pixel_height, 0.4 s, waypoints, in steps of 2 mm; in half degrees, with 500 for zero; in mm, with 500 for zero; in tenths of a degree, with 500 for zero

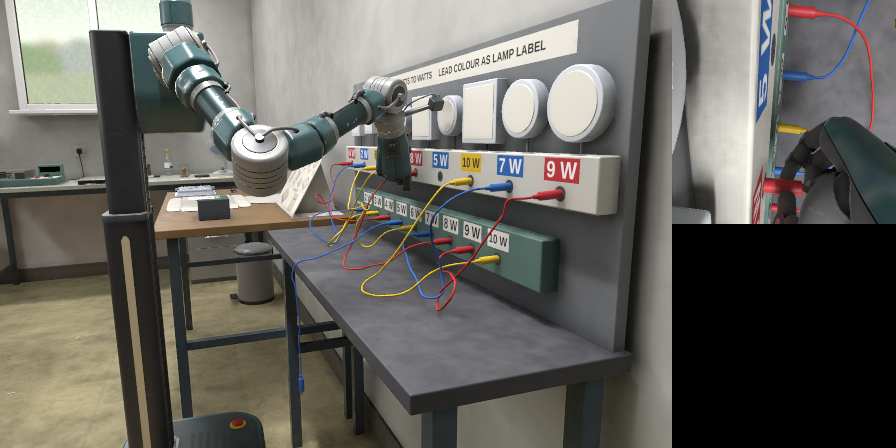R 167 97 1155, 30 43 85, -8 90 -43, 0, tips 13 36 106, 19 56 108, 6 45 63, -10 44 56, -22 42 51. Base. Camera 1085, 0 18 98, 100 3 0

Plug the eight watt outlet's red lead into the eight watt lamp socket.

R409175494500500500500t508524483i505477483m500500500r500500500l500500500 B500500500
